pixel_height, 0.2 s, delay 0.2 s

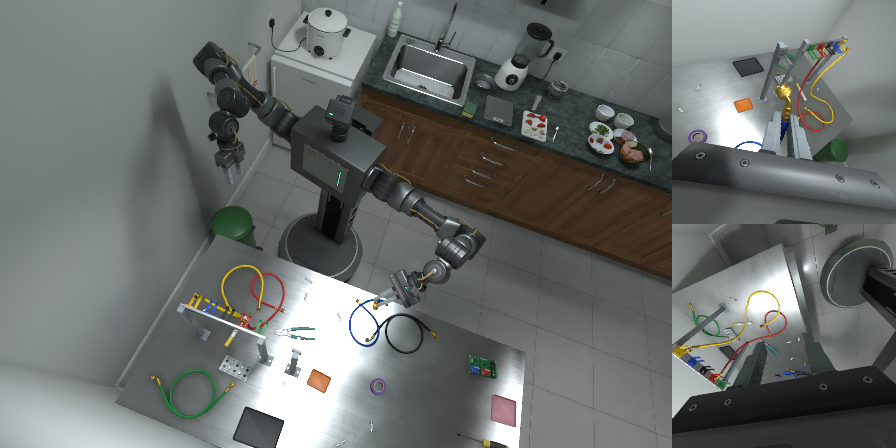R -233 1120 805, 10 95 -29, 43 22 88, 50. L 280 1127 359, -75 60 -28, -46 -17 87, 10. Base. Camera 1575, 11 87 49, 99 -12 0

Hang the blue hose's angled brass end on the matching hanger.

R234175455 L390280571480496530490 B500500500
